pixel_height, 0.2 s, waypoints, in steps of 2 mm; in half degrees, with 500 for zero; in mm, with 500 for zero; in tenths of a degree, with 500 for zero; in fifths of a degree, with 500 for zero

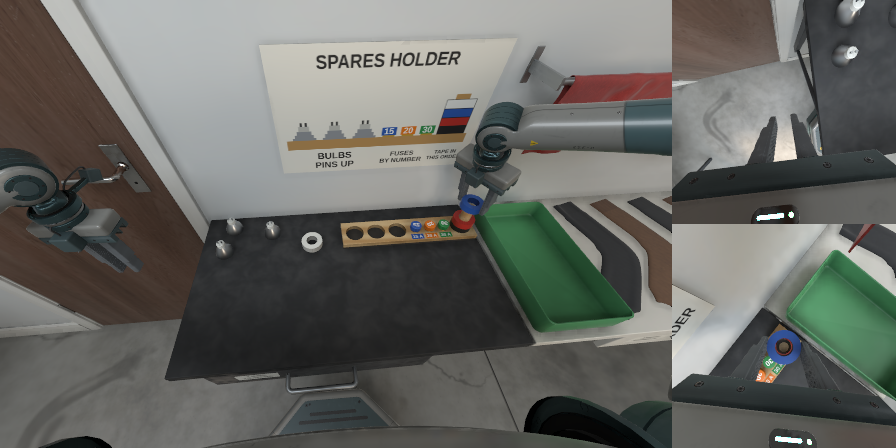R 375 502 496, 25 95 18, 57 0 -82, 59. L -472 510 303, 1 100 1, 100 -1 3, 26. Base. Head -4 50. Camera 1423, 0 77 64, 100 0 0

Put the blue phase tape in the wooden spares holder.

R471202459500500500496 L127264457
